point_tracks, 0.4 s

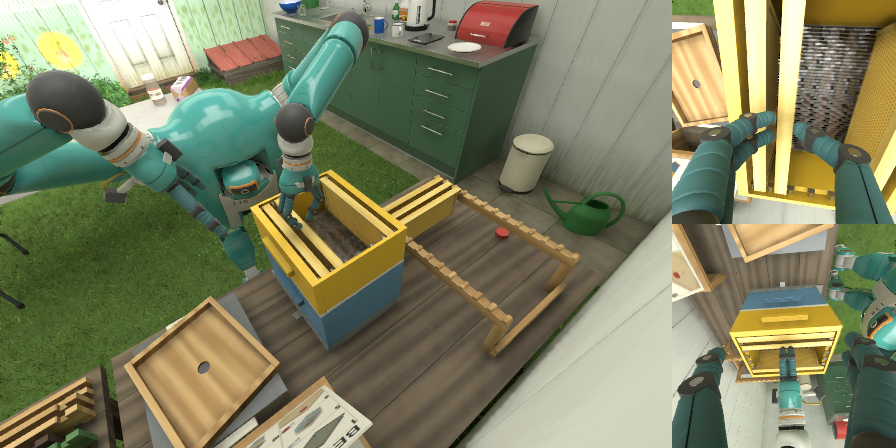R -238 -31 548, 38 49 78, -57 -55 62, 126, tips 0 -75 146, 12 74 146, -12 74 147. L -79 -13 717, 0 75 66, 81 -38 44, 19, tips 0 18 145, 12 -18 146, -12 -18 146. Base. Camera 1528, -8 -71 -70
0: (148.4, 163.3, 0.454)
1: (218.0, 228.1, 0.503)
2: (194.0, 186.9, 0.593)
3: (0.000, -0.075, 0.146)
4: (0.012, 0.074, 0.146)
5: (-0.012, 0.074, 0.147)
10: (298.2, 174.4, 0.638)
11: (309.0, 214.4, 0.726)
12: (295.0, 220.5, 0.709)
13: (0.000, 0.018, 0.145)
14: (0.012, -0.018, 0.146)
15: (-0.012, -0.018, 0.146)
base: (0.000, 0.000, 0.000)

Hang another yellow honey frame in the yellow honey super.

0: (148.4, 163.5, 0.454)
1: (218.1, 228.3, 0.503)
2: (194.1, 187.0, 0.593)
4: (0.012, 0.074, 0.147)
5: (-0.012, 0.073, 0.147)
10: (297.8, 172.5, 0.635)
11: (309.4, 212.6, 0.723)
12: (293.9, 219.3, 0.704)
13: (0.000, 0.021, 0.146)
14: (0.012, -0.020, 0.146)
15: (-0.012, -0.019, 0.146)
